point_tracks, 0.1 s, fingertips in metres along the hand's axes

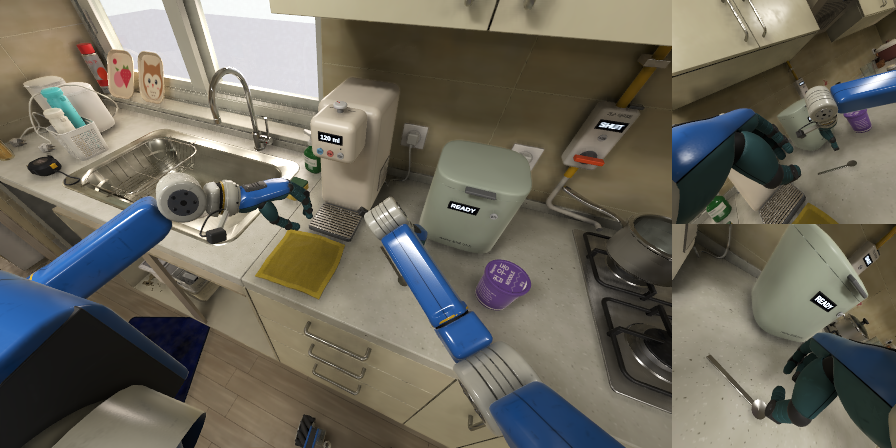R 191 82 728, 1 70 72, 89 -33 32, 13, tips 18 26 106, 17 65 107, 6 43 75. L -74 -12 562, 52 53 67, -68 73 -6, 20, tips 15 -29 124, 21 -63 126, 4 -64 125. Base. Head 17 46. Camera 1592, 0 -69 -72
0: (413.9, 222.1, 0.641)
1: (399.9, 255.0, 0.722)
2: (409.6, 250.6, 0.733)
3 thumb: (0.018, 0.026, 0.106)
4 index: (0.017, 0.065, 0.107)
5 middle: (0.006, 0.043, 0.075)
10: (259.7, 181.4, 0.481)
11: (293.4, 224.5, 0.561)
12: (306.3, 210.6, 0.563)
13 thumb: (0.015, -0.029, 0.124)
14 index: (0.021, -0.063, 0.126)
15 middle: (0.004, -0.064, 0.125)
base: (0.000, 0.000, 0.000)
head: (0.295, 0.801)

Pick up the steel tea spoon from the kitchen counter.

0: (405.6, 225.4, 0.681)
1: (393.5, 255.3, 0.765)
2: (401.6, 252.5, 0.772)
3 thumb: (0.018, 0.032, 0.104)
4 index: (0.018, 0.059, 0.105)
5 middle: (0.006, 0.043, 0.073)
10: (251.1, 179.2, 0.487)
11: (291.0, 219.9, 0.562)
12: (302.2, 208.0, 0.559)
13 thumb: (0.015, -0.030, 0.124)
14 index: (0.021, -0.064, 0.126)
15 middle: (0.003, -0.064, 0.125)
